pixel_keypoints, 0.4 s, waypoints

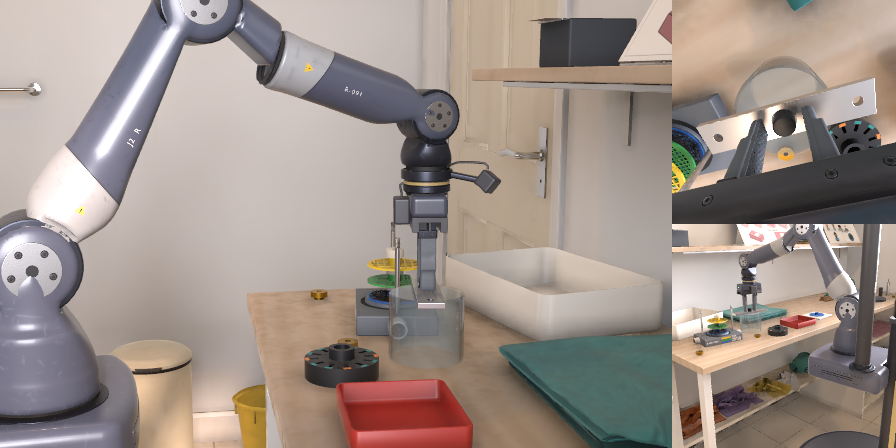R 125 74 1242, 1 99 16, -2 16 -99, 38. Camera 391, 0 -99 -16

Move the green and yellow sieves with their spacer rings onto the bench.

R587388501588512500585523501
